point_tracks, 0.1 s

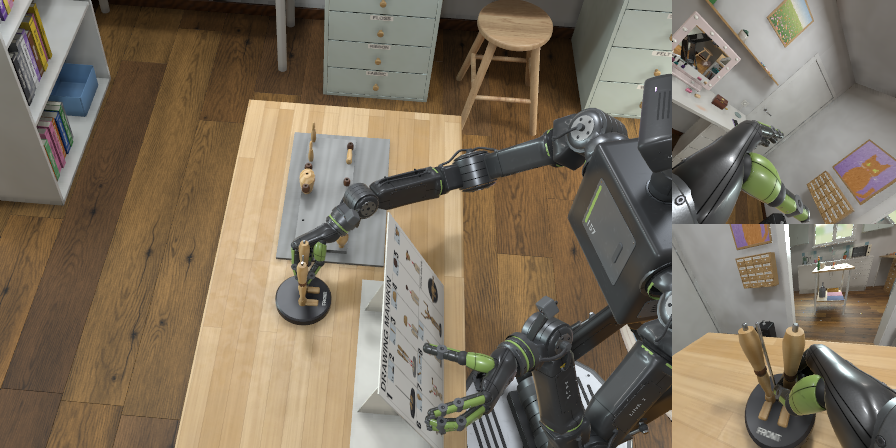R -71 128 1835, -13 98 14, -99 -13 -2, 0, tips 19 44 122, 17 52 123, 7 45 63, -10 43 56, -22 41 51. L 147 239 1229, -100 -5 -2, 2 -73 68, 96, tips 15 12 123, 21 -106 124, 4 -106 125, -13 -107 122, -28 -104 102. Base. Camera 1599, 3 -61 -79
0: (310.0, 227.6, 1.819)
1: (307.9, 280.1, 1.835)
2: (299.2, 279.0, 1.835)
3: (0.019, 0.044, 0.122)
4: (0.017, 0.052, 0.123)
5: (0.007, 0.045, 0.063)
6: (-0.010, 0.043, 0.056)
7: (-0.022, 0.041, 0.051)
10: (510.3, 383.7, 1.231)
11: (429.5, 348.2, 1.268)
12: (434.2, 414.3, 1.189)
13: (0.015, 0.012, 0.123)
14: (0.021, -0.106, 0.124)
15: (0.004, -0.106, 0.125)
16: (-0.013, -0.107, 0.122)
17: (-0.028, -0.104, 0.102)
base: (0.000, 0.000, 0.000)

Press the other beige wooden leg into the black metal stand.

0: (309.7, 226.2, 1.820)
1: (307.6, 278.7, 1.837)
2: (298.8, 277.6, 1.837)
3: (0.019, 0.067, 0.111)
4: (0.021, 0.029, 0.111)
6: (-0.011, 0.043, 0.056)
7: (-0.021, 0.041, 0.051)
10: (510.2, 383.5, 1.231)
11: (429.3, 348.1, 1.268)
12: (434.0, 414.1, 1.189)
